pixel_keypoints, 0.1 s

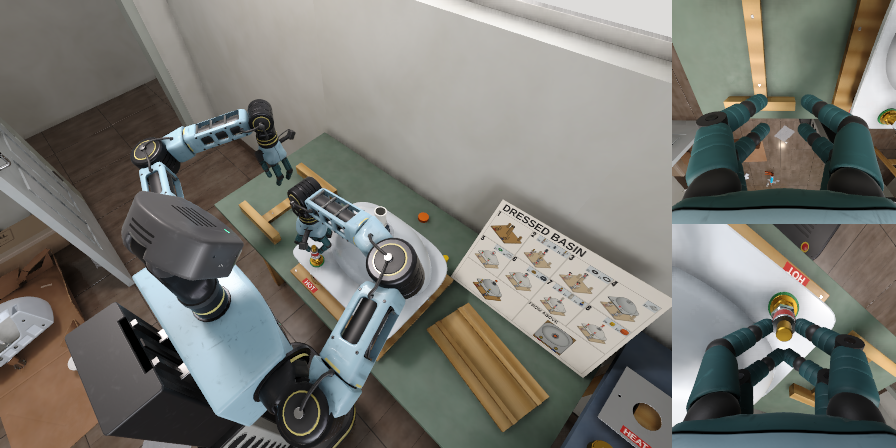R -58 59 984, 6 59 81, -98 -13 17, 18, tips 19 -17 130, 19 17 130, -19 4 127, -19 -5 128. L -183 -156 1069, 7 59 81, 68 56 -47, 34, tips 18 25 131, 19 -25 131, -19 -25 131, -19 24 131. Base. Camera 1013, -7 -58 -81

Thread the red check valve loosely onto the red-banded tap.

R476492496484531497477526497t500519492i499467481m500477485r500524484 L433382499446431502438420497t500500500i500500500m500500500r500500500 B500500500
